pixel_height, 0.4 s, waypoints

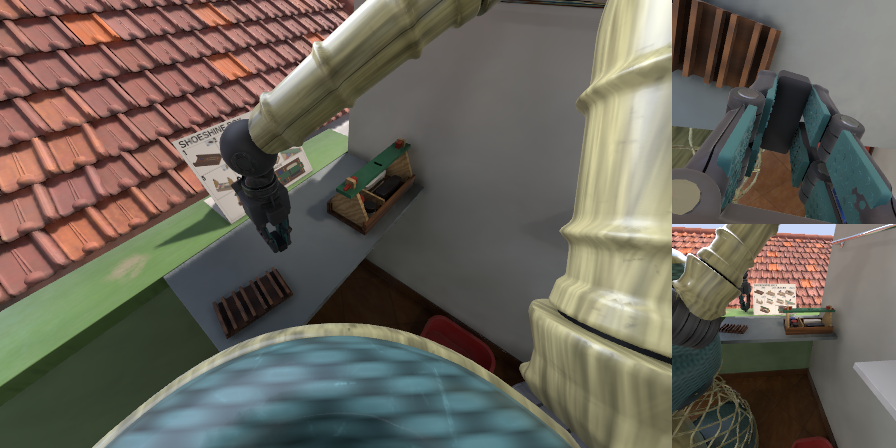R -140 422 324, -2 100 0, 76 1 64, 21. Base. Camera 608, 0 75 66, 100 0 0

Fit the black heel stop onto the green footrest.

R312192233497495502492 B500500500
